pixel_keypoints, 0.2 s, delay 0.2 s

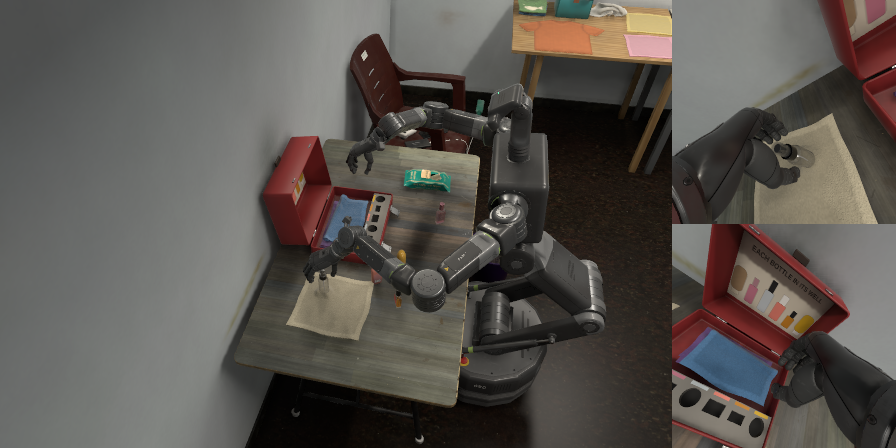R 91 -199 2041, 2 76 65, -97 -14 19, 29, tips 15 25 124, 21 69 125, 4 69 125, -12 69 122, -28 71 109. L -46 168 1854, 4 71 71, 100 0 -5, 53, tips 15 -13 124, 21 -81 126, 4 -81 125, -13 -81 122, -28 -83 109. Base. Camera 2257, -4 -71 -71

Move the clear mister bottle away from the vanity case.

R524378500531420500516418501t500500500i500501500m500501500r500500500l500500500 L484538501495573502477573501t500497500i500502500m500502500r500502500l500503500 B500500500
